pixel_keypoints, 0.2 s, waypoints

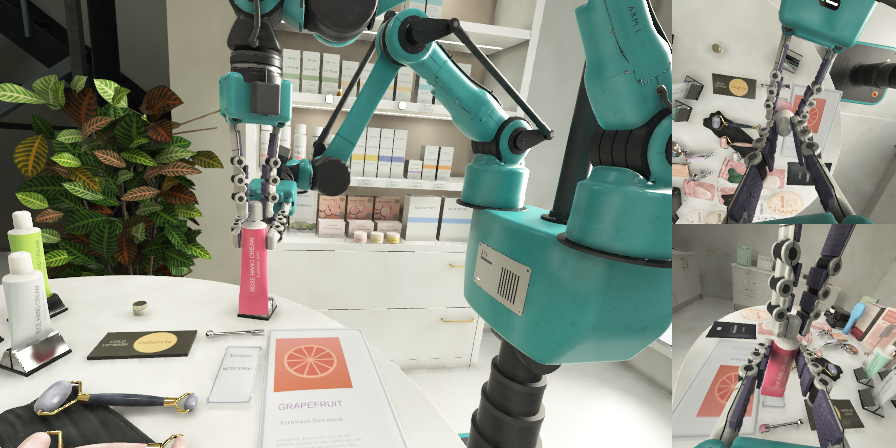R -116 16 500, -1 48 -88, -100 -6 -2, 34. L -112 -29 477, -7 97 24, 87 -6 50, 20. Camera 320, 7 -97 -24

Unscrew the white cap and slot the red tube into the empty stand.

R440464499436517496405512504 L421330498424464498415467501
